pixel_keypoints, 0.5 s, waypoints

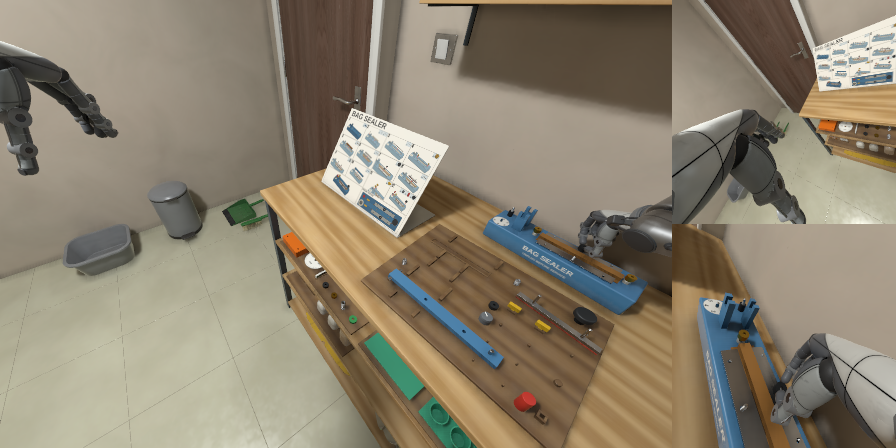R 651 60 688, 1 75 66, 28 -64 72, 5, tips 17 35 122, 19 64 123, 7 48 72, -11 44 65. L -373 -112 373, 0 77 64, -6 64 -76, 104, tips 9 10 133, 25 -112 135, 6 -113 135, -11 -113 131. Base. Camera 569, 0 -76 -65

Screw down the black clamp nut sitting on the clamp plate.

R775479505742535514748533491t500507498i501493497m500500497r500501498 L169228500197411501269357500 B500500500
